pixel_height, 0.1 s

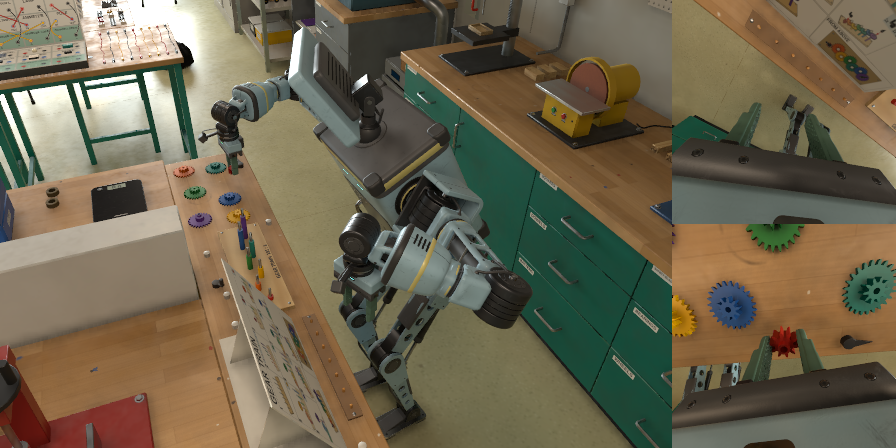R -366 1061 1673, -1 100 -1, -47 0 88, 33. L 41 936 895, 0 100 0, -70 0 72, 60. Base. Camera 1131, -1 62 79, 100 1 0

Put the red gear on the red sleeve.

R231159116501499500489 L358306195
